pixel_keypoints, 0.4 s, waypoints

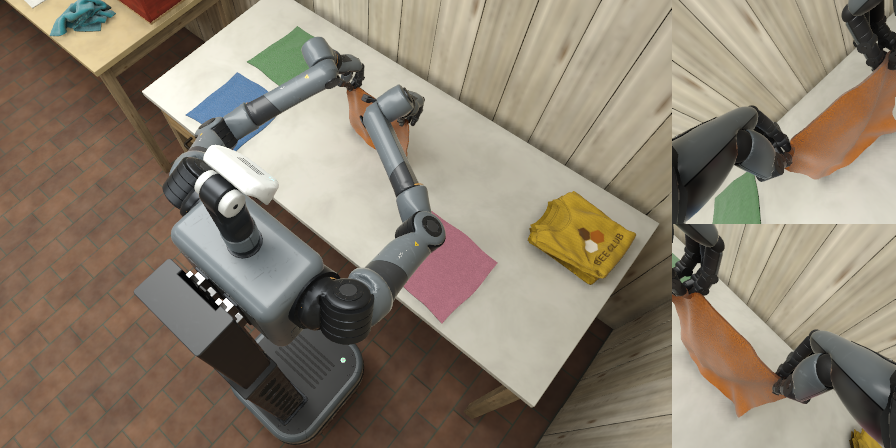R 199 -308 1454, 4 43 90, 53 -77 35, 0, tips 17 36 125, 24 52 125, 6 53 126, -13 48 121. L 48 -420 1519, 4 44 90, -76 60 -26, 0, tips 17 -44 121, 25 -59 125, 6 -61 125, -13 -52 121. Base. Camera 2230, -4 -44 -90

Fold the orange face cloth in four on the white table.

R565313506560357505563350505t505542478i498474487m500485492r500501500 L510262506509306506512304504t505471484i498523490m500514494r500500500 B500500500
